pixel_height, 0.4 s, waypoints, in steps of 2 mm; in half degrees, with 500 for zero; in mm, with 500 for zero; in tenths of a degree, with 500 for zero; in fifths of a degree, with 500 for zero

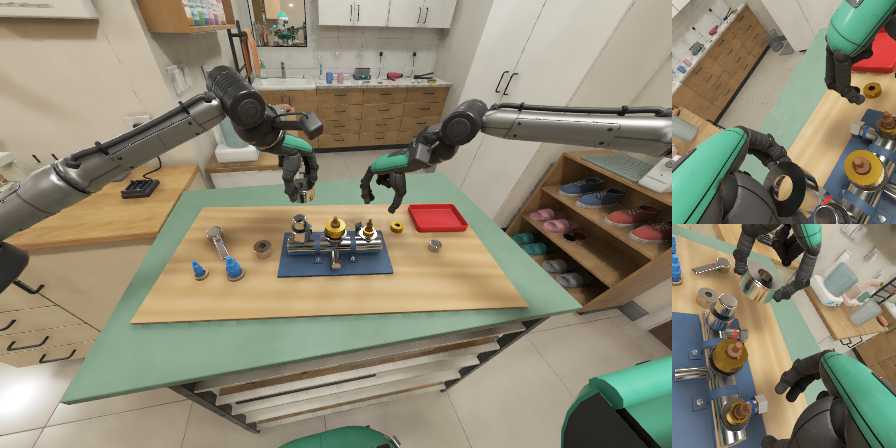R 107 300 412, 0 100 1, -76 -1 65, 44, tips 15 17 125, 24 76 126, 6 76 126, -10 40 66, -21 39 59. L -71 269 417, 1 100 0, -41 0 -91, 49, tips 15 -14 124, 24 -79 125, 6 -78 125, -10 -42 56, -22 -42 51. Base. Head -11 36. Camera 1333, 1 67 75, 100 -2 0

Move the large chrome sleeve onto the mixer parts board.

R372210510499507500501t500499500i500500500m500500500r500500500l500500500 L266196510500500500485t501482497i499510499m500508498r499499499l500500500
